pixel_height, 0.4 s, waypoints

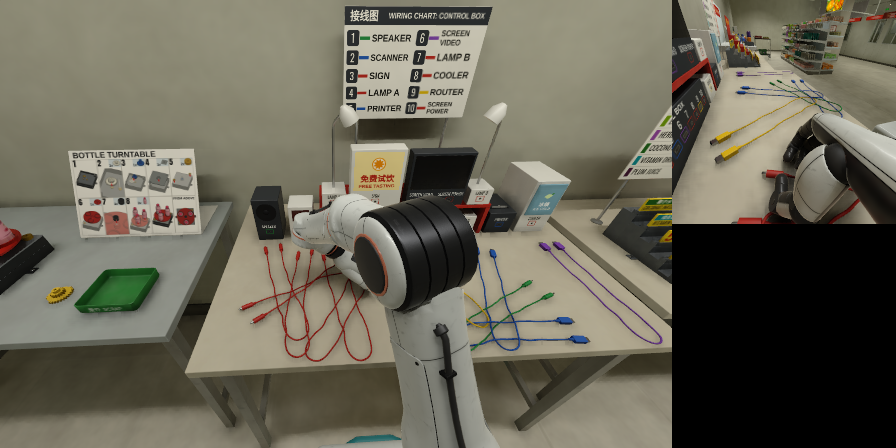R 126 618 575, 26 86 44, 86 0 -52, 11, tips 24 44 154, 25 90 156, 9 62 106, -14 57 94, -30 56 85. Base. Head -3 37. Camera 622, 0 60 80, 100 0 0

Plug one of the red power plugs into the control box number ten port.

R374271000500500500499t500500500i500500500m500500499r500500500l500500500 B500500500
